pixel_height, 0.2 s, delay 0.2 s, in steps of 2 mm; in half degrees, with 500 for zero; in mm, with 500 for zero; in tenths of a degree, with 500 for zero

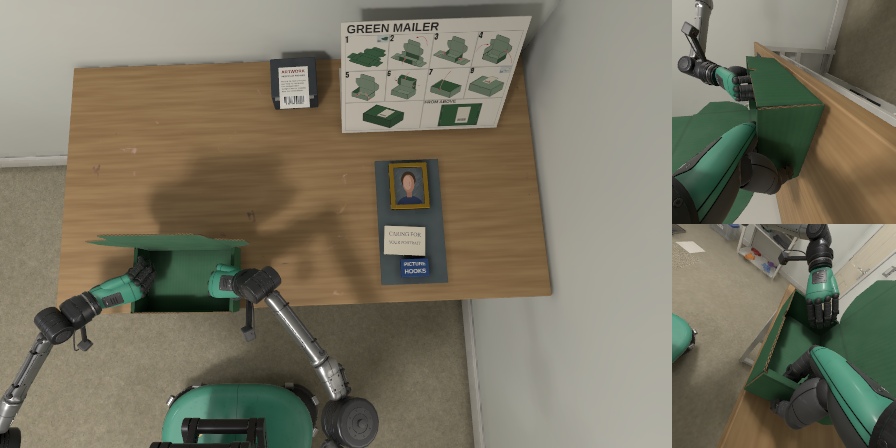R -253 1091 33, 0 100 0, -100 0 10, 4, tips 16 27 124, 22 46 124, 6 47 126, -12 50 121, -27 51 110. L -479 1081 87, 3 66 75, -100 1 3, 4, tips 15 -42 123, 21 -61 124, 4 -61 125, -13 -61 121, -27 -61 109. Base. Camera 1928, 0 98 18, 100 0 0

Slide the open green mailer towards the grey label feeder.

R232289418500501500496t503528490i498491495m499490494r501496498l501498499 L140267423500500500496t499479490i500510496m500509496r500502500l500500500 B535469503
